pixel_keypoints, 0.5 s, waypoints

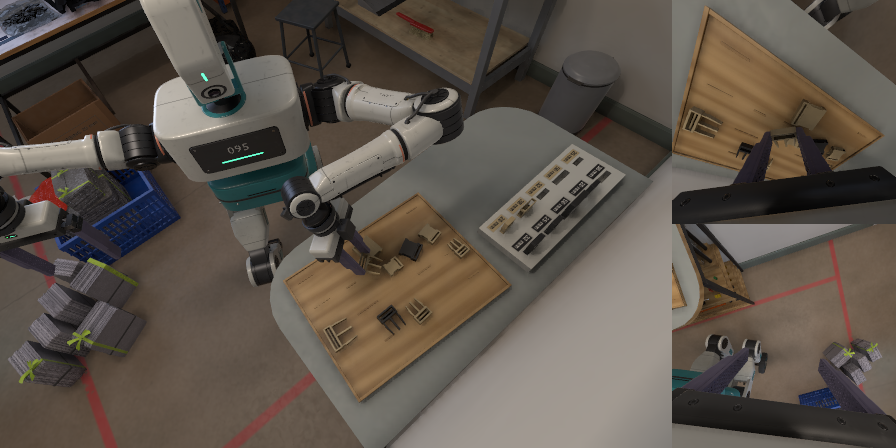R -520 74 719, 11 49 87, -97 25 -2, 128. L 59 84 825, 48 52 71, 25 -86 45, 45. Base. Camera 833, -11 -49 -87

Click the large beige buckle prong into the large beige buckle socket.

R196512500282539500211566500 L557493459557514486566544488 B500500500
